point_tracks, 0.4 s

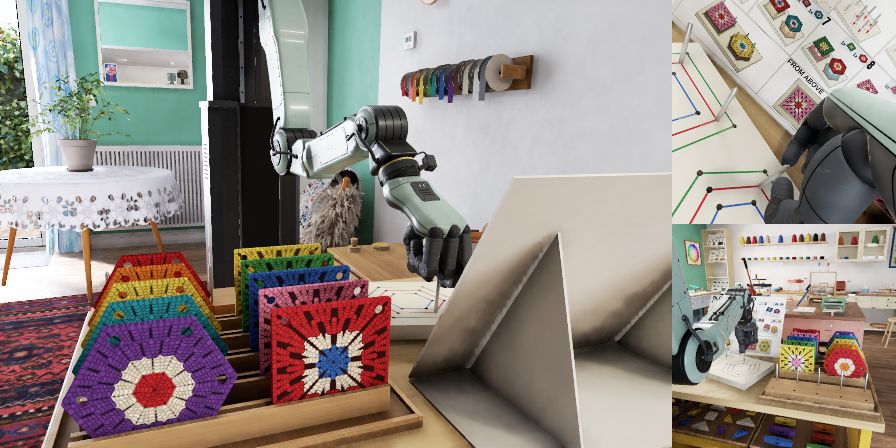R 148 92 721, -2 98 21, 52 18 -84, 5, tips 22 39 129, 24 73 131, 8 52 86, -13 49 77. Camera 304, 2 -98 -20
0: (438.6, 205.7, 0.697)
1: (428.2, 282.1, 0.732)
2: (439.5, 286.9, 0.711)
3: (0.022, 0.039, 0.129)
4: (0.024, 0.073, 0.131)
5: (0.008, 0.052, 0.086)
6: (-0.013, 0.049, 0.077)

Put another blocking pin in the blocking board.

0: (435.0, 189.2, 0.696)
1: (424.9, 266.5, 0.731)
2: (435.8, 270.7, 0.711)
4: (0.024, 0.074, 0.131)
5: (0.008, 0.052, 0.089)
6: (-0.013, 0.048, 0.080)
